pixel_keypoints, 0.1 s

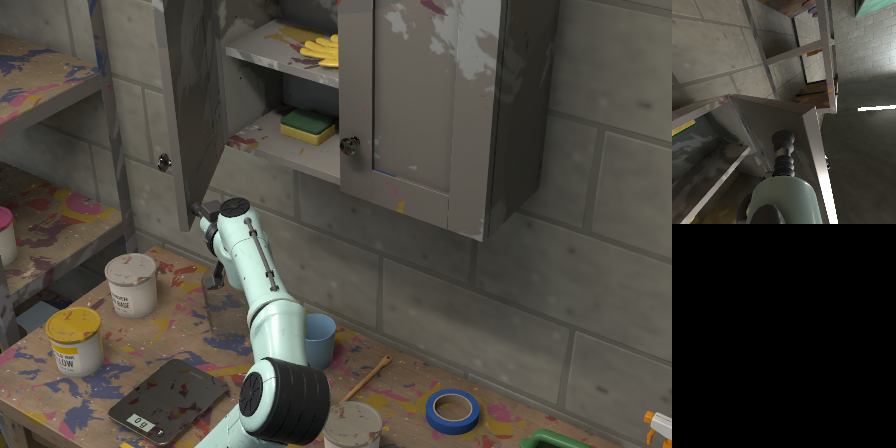R -245 -27 1822, -52 -44 73, -85 26 -45, 40. Camera 2448, -2 -83 -56

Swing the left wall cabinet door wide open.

R360520503348467503316479503
